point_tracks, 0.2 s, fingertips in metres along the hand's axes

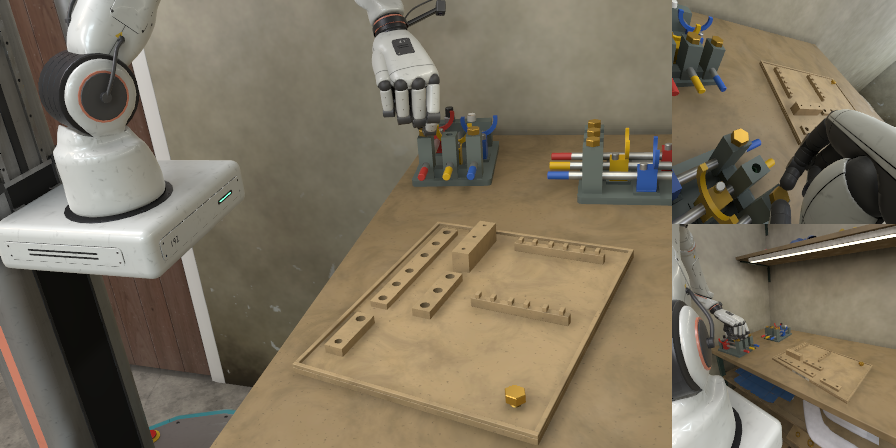R 164 -168 1347, 14 90 42, 19 39 -90, 4, tips 25 46 155, 25 82 157, 9 61 96, -14 58 86, -30 58 78. Base. Camera 541, -13 -90 -42
0: (416.4, 70.0, 1.296)
1: (420.5, 131.4, 1.357)
2: (424.3, 135.0, 1.336)
3 thumb: (0.025, 0.046, 0.155)
4 index: (0.025, 0.082, 0.157)
5 middle: (0.009, 0.061, 0.096)
6 ring: (-0.014, 0.058, 0.086)
7 little: (-0.030, 0.058, 0.078)
base: (0.000, 0.000, 0.000)

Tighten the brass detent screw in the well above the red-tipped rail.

0: (418.6, 70.7, 1.298)
1: (424.2, 132.1, 1.357)
2: (423.3, 135.6, 1.340)
3 thumb: (0.028, 0.071, 0.142)
4 index: (0.030, 0.059, 0.143)
5 middle: (0.009, 0.061, 0.092)
6 ring: (-0.014, 0.059, 0.082)
7 little: (-0.030, 0.058, 0.075)
